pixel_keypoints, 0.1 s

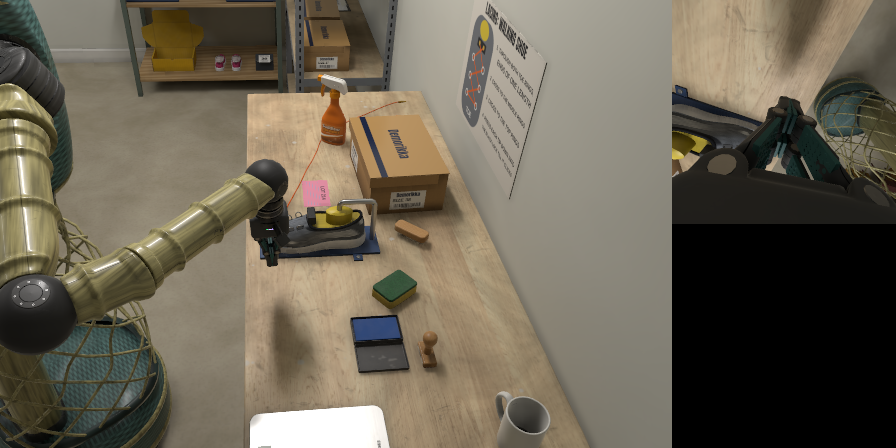R -146 67 1346, -4 66 75, -98 11 -15, 0. Base. Camera 1032, 4 -77 -63

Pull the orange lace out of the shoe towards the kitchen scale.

R433490500439542500430543500 B500500500
